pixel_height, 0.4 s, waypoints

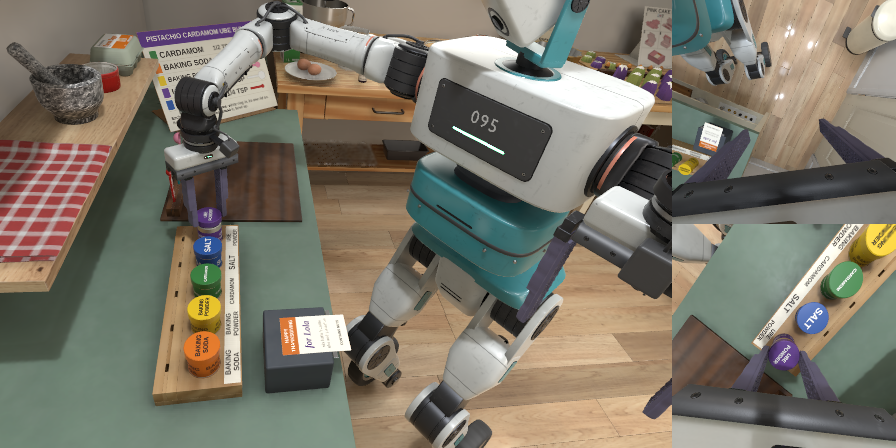R -207 583 736, 0 100 0, -75 0 -66, 54. L 304 353 273, 0 100 0, 64 0 -76, 128. Base. Camera 684, 7 62 78, 99 -11 0

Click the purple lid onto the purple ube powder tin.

R207220082500500500490 L587351331 B500500500
